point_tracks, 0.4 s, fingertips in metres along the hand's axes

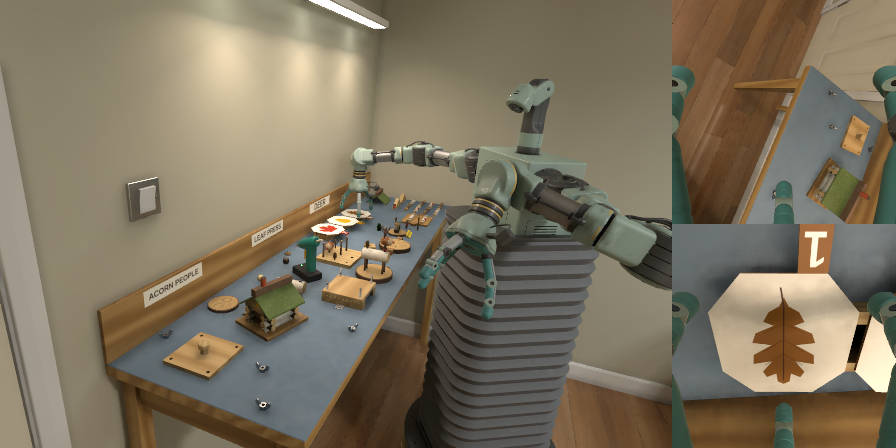R 97 -68 1956, -5 95 31, -84 13 -52, 141, tips 0 -79 146, 68 39 147, -68 39 146. L 200 119 777, -50 85 -14, -57 -45 -69, 142, tips 0 82 147, 71 -41 147, -71 -41 147. Base. Camera 597, 5 -95 -31
0: (357.7, 182.9, 1.918)
1: (370.0, 206.4, 1.998)
2: (341.5, 210.4, 1.914)
3 thumb: (0.000, -0.079, 0.146)
4 index: (0.068, 0.039, 0.147)
5 middle: (-0.068, 0.039, 0.146)
10: (473.9, 231.8, 0.794)
11: (425.4, 271.2, 0.721)
12: (460.2, 302.0, 0.833)
13 thumb: (0.000, 0.082, 0.147)
14 index: (0.071, -0.041, 0.147)
15 middle: (-0.071, -0.041, 0.147)
base: (0.000, 0.000, 0.000)

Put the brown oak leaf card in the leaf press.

0: (357.4, 186.2, 1.923)
1: (369.7, 209.6, 2.003)
2: (341.3, 213.6, 1.919)
4 index: (0.068, 0.039, 0.146)
10: (473.9, 231.8, 0.794)
11: (425.4, 271.3, 0.721)
12: (460.2, 302.1, 0.833)
